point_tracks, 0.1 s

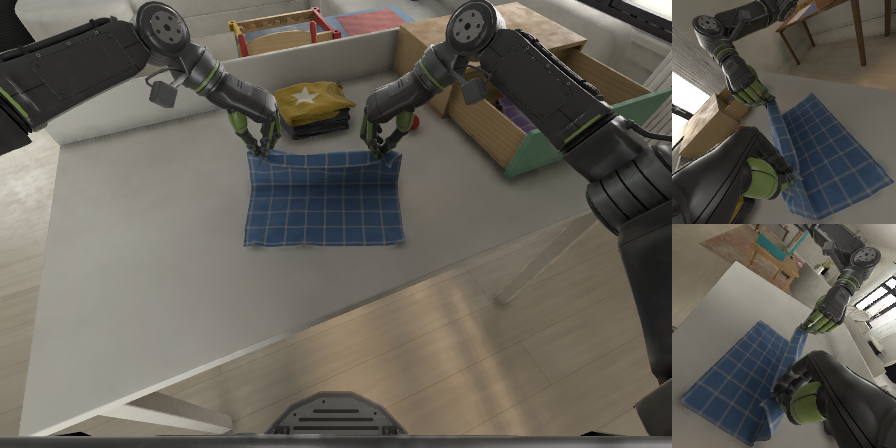R 88 -138 584, -1 58 82, -100 1 -2, 0, tips 16 47 121, 23 56 126, 4 53 125, -13 50 121, -28 52 109. L -137 -138 585, 0 58 81, -100 6 -4, 0, tips 13 -38 125, 18 -51 125, 4 -48 126, -12 -47 122, -27 -49 109. Base. Head 0 54. Camera 1378, 0 -59 -81
0: (392.2, 88.4, 0.486)
1: (387.6, 148.4, 0.584)
2: (376.9, 148.5, 0.584)
3: (0.016, 0.047, 0.121)
4: (0.023, 0.056, 0.126)
5: (0.004, 0.053, 0.125)
6: (-0.013, 0.050, 0.121)
7: (-0.028, 0.052, 0.109)
10: (246.4, 88.7, 0.487)
11: (255.9, 149.1, 0.584)
12: (266.7, 148.6, 0.585)
13: (0.013, -0.038, 0.125)
14: (0.018, -0.051, 0.125)
15: (0.004, -0.048, 0.126)
16: (-0.012, -0.047, 0.122)
17: (-0.027, -0.049, 0.109)
base: (0.000, 0.000, 0.000)
head: (0.000, 0.942)

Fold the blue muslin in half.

0: (391.7, 102.1, 0.489)
1: (387.2, 159.7, 0.587)
2: (376.5, 159.8, 0.586)
3: (0.018, 0.065, 0.112)
4: (0.020, 0.040, 0.119)
5: (0.004, 0.048, 0.121)
7: (-0.028, 0.053, 0.109)
10: (246.5, 101.9, 0.489)
11: (256.0, 160.0, 0.586)
12: (266.8, 159.4, 0.587)
13: (0.019, -0.072, 0.110)
14: (0.020, -0.034, 0.119)
15: (0.005, -0.039, 0.121)
